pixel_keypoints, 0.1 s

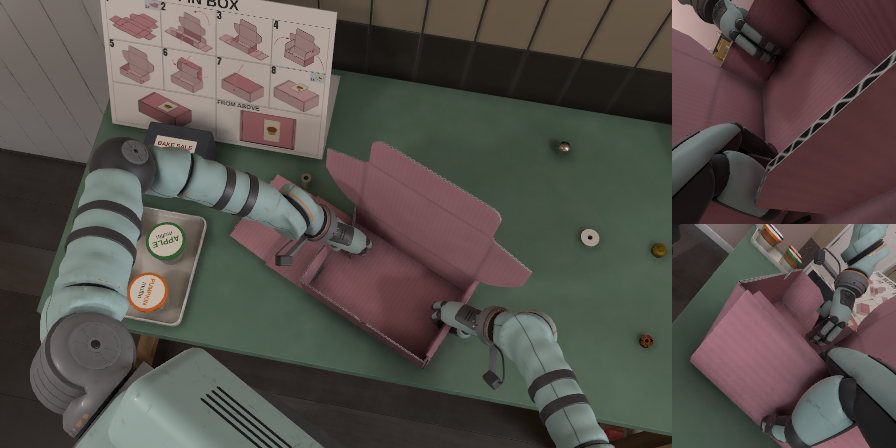R 194 178 1351, -8 31 95, -80 -59 13, 10, tips 13 28 104, 18 50 104, 4 51 104. L 29 43 1415, 7 16 99, -97 -23 10, 0, tips 14 -35 103, 17 -44 103, 5 -43 103. Base. Camera 1347, 0 -37 -93

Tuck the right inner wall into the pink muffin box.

R625631507614657507602645506t500503499i500502501m500502501 L511522510508533509519537509t501482492i500511495m499505498 B500500500
